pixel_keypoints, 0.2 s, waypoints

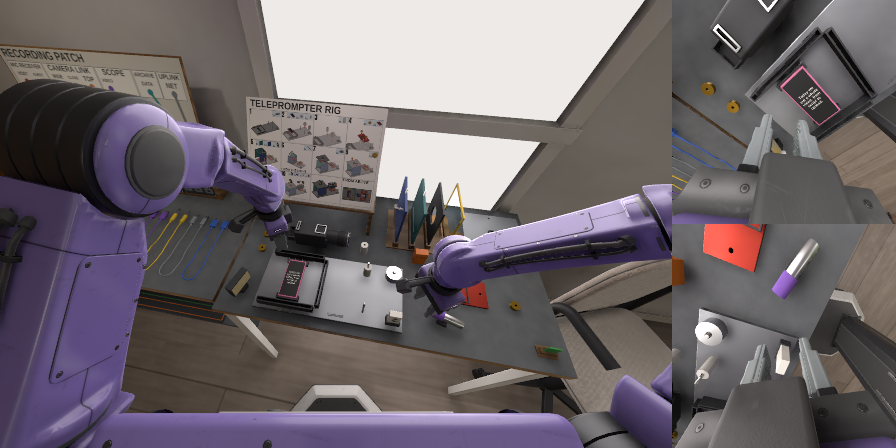R 220 196 605, 0 62 78, 34 74 -58, 37. L -159 48 693, -1 63 78, 43 71 -56, 29. Base. Head 0 52. Camera 1530, 0 -62 -78

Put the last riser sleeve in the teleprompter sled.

R604584503582600502594632502 L435482503446534502441514502
